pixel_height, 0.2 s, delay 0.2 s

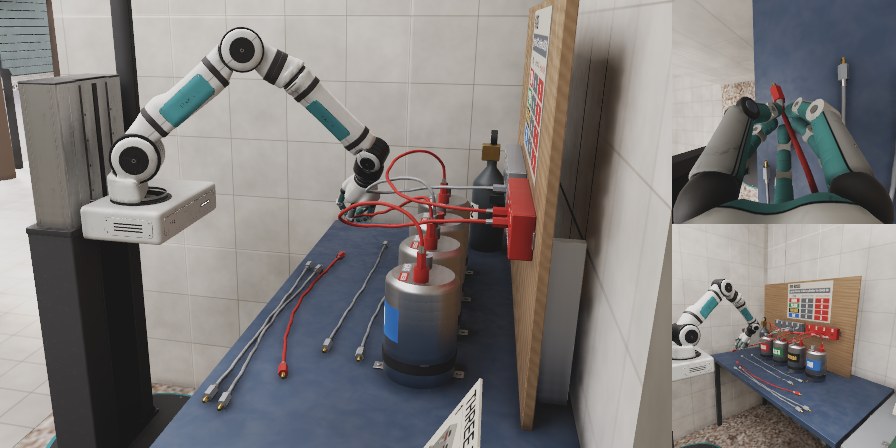R 54 510 1756, -16 79 59, 20 61 -76, 18, tips 0 -17 146, 15 -5 147, 10 14 147, -10 14 147, -15 -5 147. Base. Camera 635, 0 29 96, 100 0 0

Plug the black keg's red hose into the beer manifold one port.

R350209125500500500499t500500500i500500500m499499499r501499500l500500500 B500500500
